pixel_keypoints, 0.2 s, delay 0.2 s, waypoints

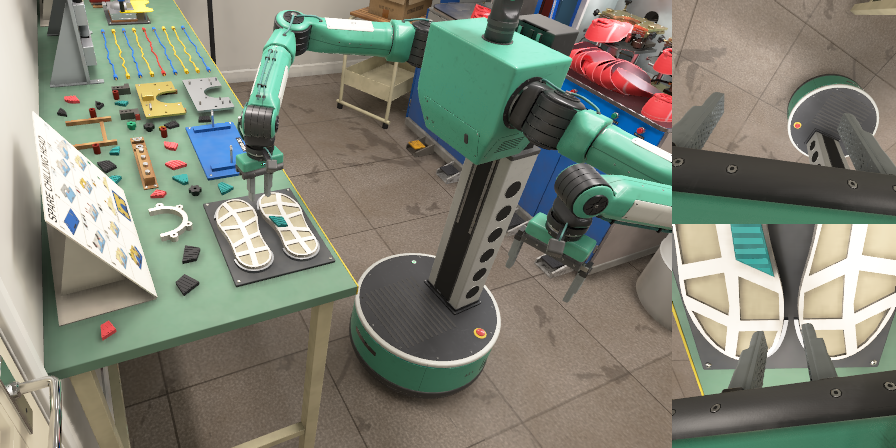R -199 -79 1284, -10 77 63, -82 29 -49, 34. L 394 104 953, -9 77 63, -72 -49 49, 110. Base. Camera 1700, 9 -77 -63

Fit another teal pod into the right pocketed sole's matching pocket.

R395370546405423543387431543 L724509500 B500500500
